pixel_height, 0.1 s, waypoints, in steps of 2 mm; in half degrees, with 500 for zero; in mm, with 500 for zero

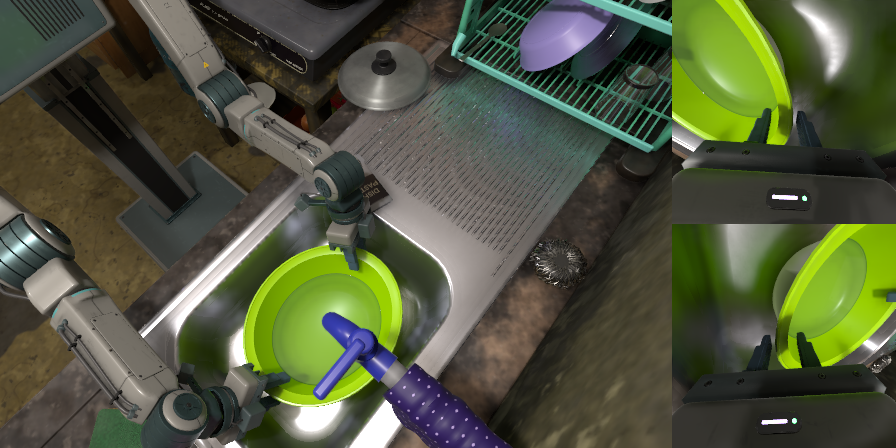R -168 750 28, 48 84 24, 42 -47 78, 36. L -17 755 281, 12 92 -37, 35 30 88, 36. Camera 1593, -7 90 43, 100 8 0

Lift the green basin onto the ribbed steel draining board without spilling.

R277388421500500500464 L357255419501501499464
